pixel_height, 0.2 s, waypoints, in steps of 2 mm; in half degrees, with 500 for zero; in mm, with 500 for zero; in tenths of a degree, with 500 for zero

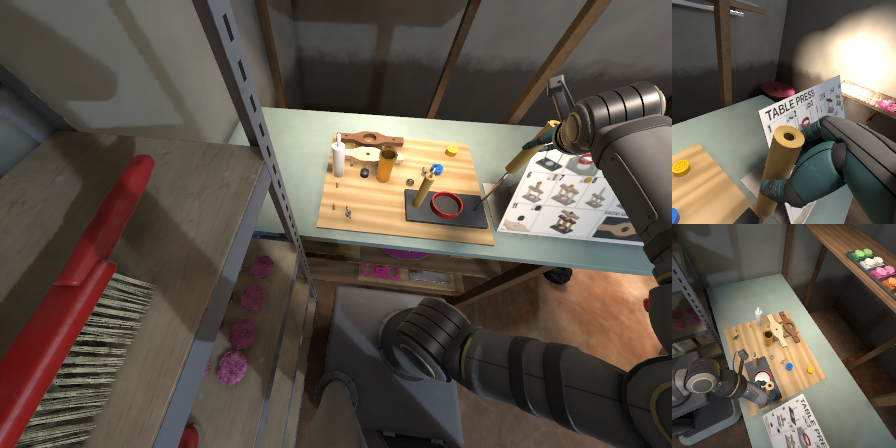R 427 324 389, -10 84 53, 98 0 19, 19, tips 13 22 105, 17 54 105, 4 54 106. Base. Camera 1394, 0 86 51, 100 0 0

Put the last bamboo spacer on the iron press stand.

R533146532498500496486t501512497i500493498m500495499 B500500500
